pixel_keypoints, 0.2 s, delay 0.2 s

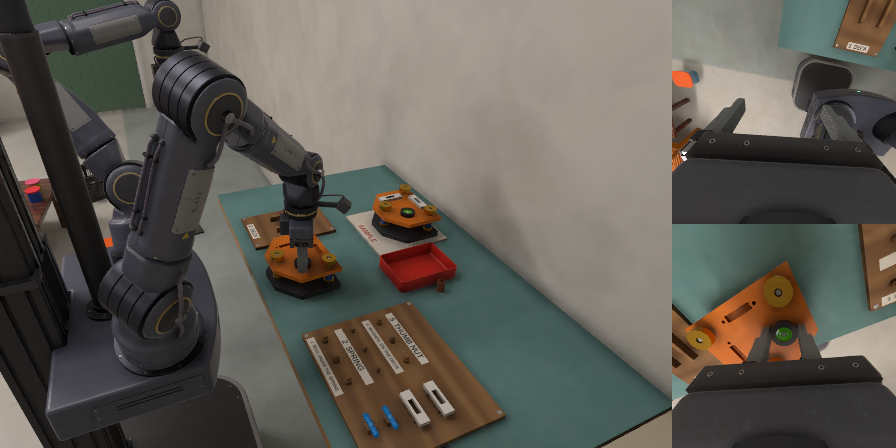R -72 80 986, -2 84 54, 4 55 -84, 38. L -405 -297 1164, -2 84 54, 49 48 -73, 110. Base. Camera 663, 2 -84 -54

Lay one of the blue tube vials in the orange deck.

R465479497466535503466565491 L335255500 B500500500
